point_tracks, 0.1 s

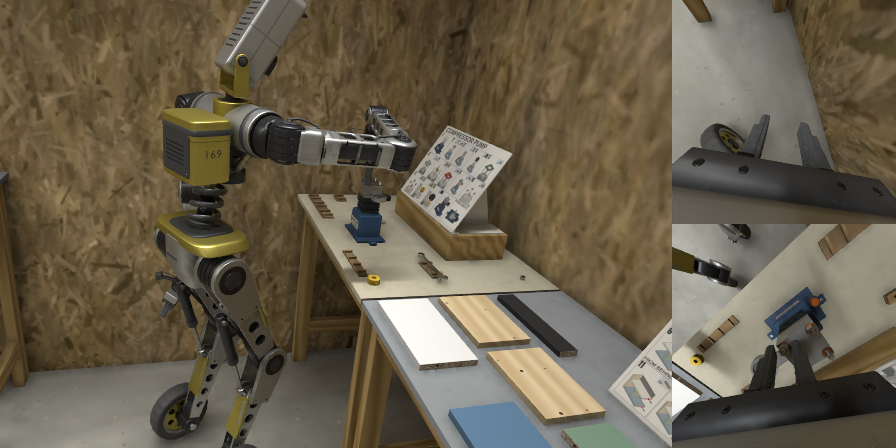R 104 -142 1619, -11 93 36, 16 -34 93, 22. L -622 317 1831, -53 73 43, 21 -38 90, 40. Base. Camera 1448, 11 -92 -36
0: (371.9, 143.1, 1.576)
1: (366.2, 181.1, 1.600)
2: (367.5, 177.7, 1.639)
10: (178.7, 287.3, 1.779)
11: (169.9, 304.9, 1.858)
12: (161.5, 313.6, 1.804)
base: (0.000, 0.000, 0.000)

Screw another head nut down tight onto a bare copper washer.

0: (371.7, 143.1, 1.576)
1: (369.3, 181.3, 1.601)
2: (364.3, 177.4, 1.638)
10: (178.7, 287.3, 1.779)
11: (170.0, 305.0, 1.857)
12: (161.5, 313.6, 1.804)
